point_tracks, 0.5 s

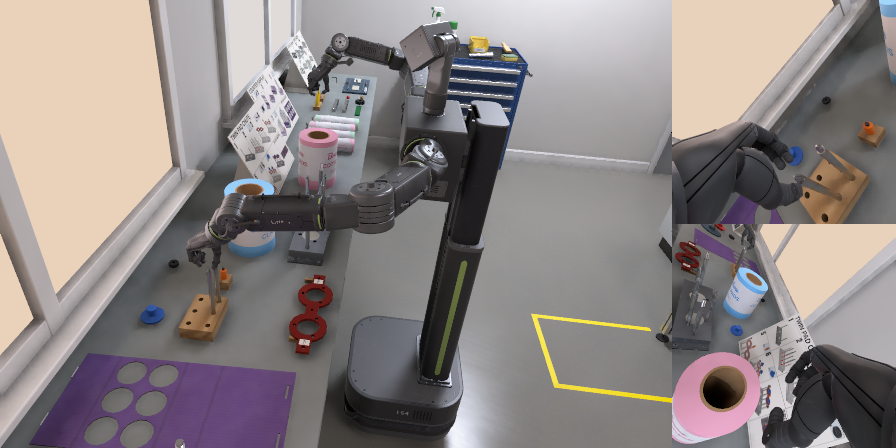R -66 -486 1837, -6 83 55, -78 30 -54, 20, tips 14 16 91, 14 61 91, 5 36 62, -9 33 56, -18 33 50. L -311 95 1174, -5 84 55, 93 24 -28, 24, tips 12 -21 105, 20 -57 105, 5 -57 105, -9 -33 56, -18 -33 50. Base. Camera 1735, 5 -84 -55
0: (318.7, 62.3, 1.771)
1: (321.7, 93.7, 1.848)
2: (313.2, 95.4, 1.826)
3: (0.014, 0.016, 0.091)
4: (0.014, 0.061, 0.091)
5: (0.005, 0.036, 0.062)
6: (-0.009, 0.033, 0.056)
7: (-0.018, 0.033, 0.050)
10: (201.6, 220.6, 1.108)
11: (214.2, 264.6, 1.168)
12: (198.8, 259.8, 1.180)
13: (0.012, -0.021, 0.105)
14: (0.020, -0.057, 0.105)
15: (0.005, -0.057, 0.105)
16: (-0.009, -0.033, 0.056)
17: (-0.018, -0.033, 0.050)
base: (0.000, 0.000, 0.000)

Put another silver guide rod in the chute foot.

0: (318.7, 62.3, 1.771)
1: (321.8, 93.7, 1.848)
2: (313.2, 95.4, 1.826)
3: (0.013, 0.016, 0.090)
4: (0.013, 0.061, 0.091)
6: (-0.009, 0.034, 0.055)
10: (204.0, 240.2, 1.138)
11: (216.1, 282.2, 1.198)
12: (201.1, 277.3, 1.210)
17: (-0.017, -0.033, 0.050)
